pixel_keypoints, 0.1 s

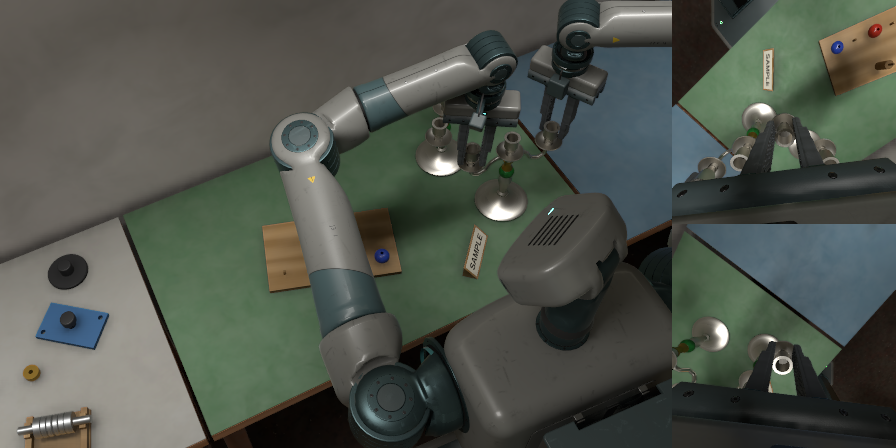R 423 -188 1540, 7 56 83, 80 46 -38, 28. L 258 -127 1510, 3 55 83, -99 -7 8, 29. Base. Camera 1388, -5 -55 -83

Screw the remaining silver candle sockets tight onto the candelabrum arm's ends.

R722290501706350498715358505 L646336500633398500644399501 B500500500
